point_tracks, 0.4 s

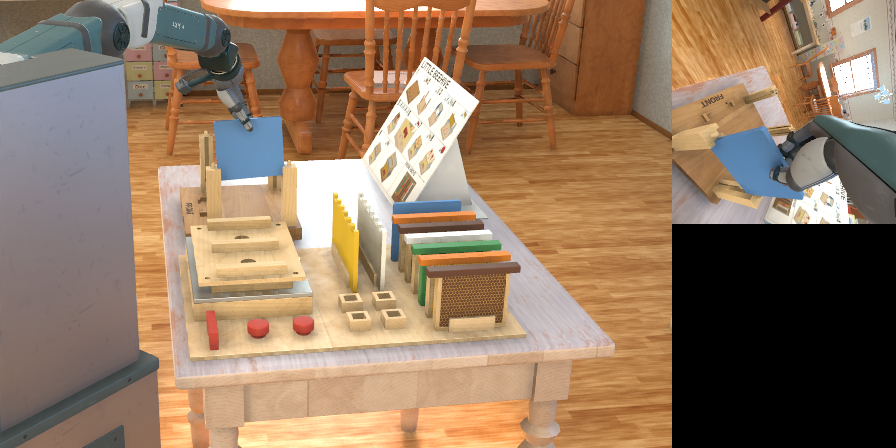R -174 -197 2009, 42 82 38, -18 -34 92, 3, tips 15 38 124, 24 56 125, 6 56 125. Base. Camera 804, 2 -93 -37
0: (217.5, 68.9, 1.963)
1: (246.7, 124.0, 1.999)
2: (245.5, 121.2, 2.020)
3: (0.015, 0.038, 0.124)
4: (0.024, 0.056, 0.125)
5: (0.006, 0.056, 0.125)
base: (0.000, 0.000, 0.000)

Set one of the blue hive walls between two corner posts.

0: (220.5, 83.5, 1.972)
1: (247.8, 138.8, 2.009)
2: (247.2, 135.9, 2.028)
3: (0.017, 0.056, 0.118)
4: (0.022, 0.047, 0.121)
5: (0.005, 0.047, 0.121)
